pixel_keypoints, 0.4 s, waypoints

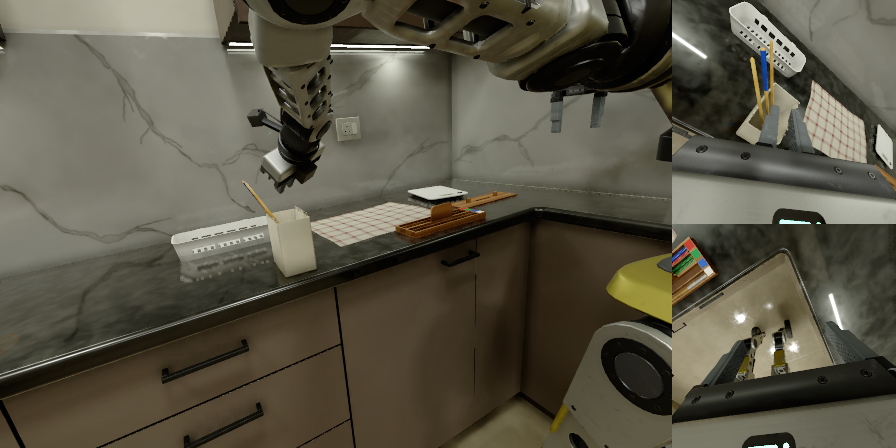R 614 -253 789, 11 96 27, 97 -16 18, 110. L -108 -84 645, -32 38 87, 66 -57 49, 15. Camera 1139, -11 -96 -27

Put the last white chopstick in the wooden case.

R742276500 L438390452429431456417446453
